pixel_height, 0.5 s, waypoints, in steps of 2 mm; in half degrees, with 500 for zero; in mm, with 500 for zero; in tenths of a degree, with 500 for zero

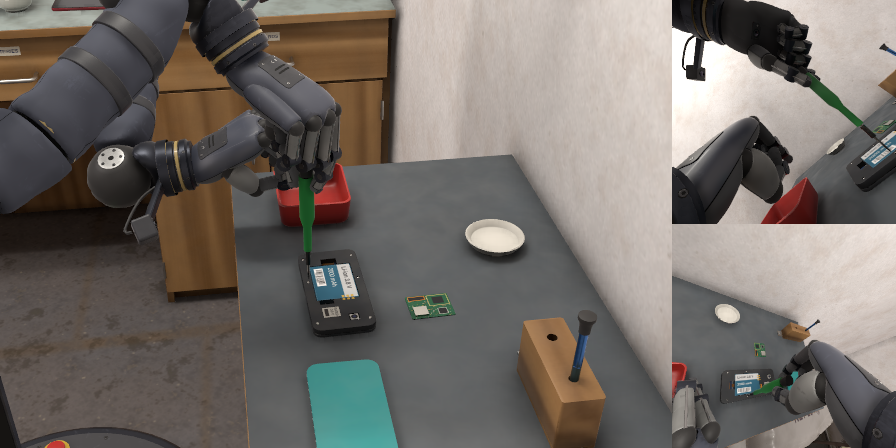R -34 464 780, 2 100 -7, 90 -4 -43, 3, tips 16 35 124, 16 59 125, 6 45 63, -10 43 56, -22 42 50. L -33 527 894, 85 49 19, -51 86 6, 0, tips 21 -44 80, 18 -48 125, 6 -43 74, -10 -40 67, -22 -39 60. Base. Camera 1489, 0 56 83, 100 1 0

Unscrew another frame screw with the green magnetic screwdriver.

R305178512500500500497t501518494i504481492m500500500r500499500l500500500 L309174481t500500499i500500500m500500500r500500500l500500500 B500500500
